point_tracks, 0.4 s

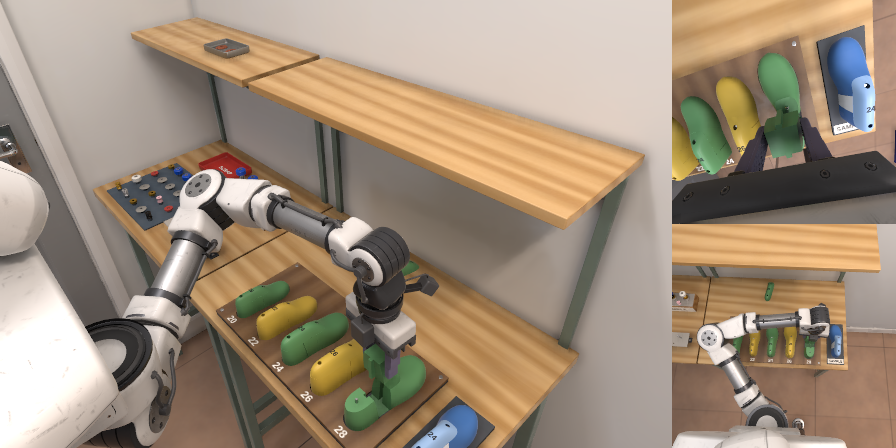R 72 223 793, 6 80 60, 60 45 -66, 44. Base. Camera 765, -6 -80 -59
0: (378.6, 307.9, 0.721)
1: (366.3, 346.3, 0.815)
2: (392.3, 371.1, 0.772)
base: (0.000, 0.000, 0.000)

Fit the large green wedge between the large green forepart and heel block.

0: (372.2, 323.3, 0.717)
1: (361.5, 361.7, 0.807)
2: (384.9, 385.0, 0.769)
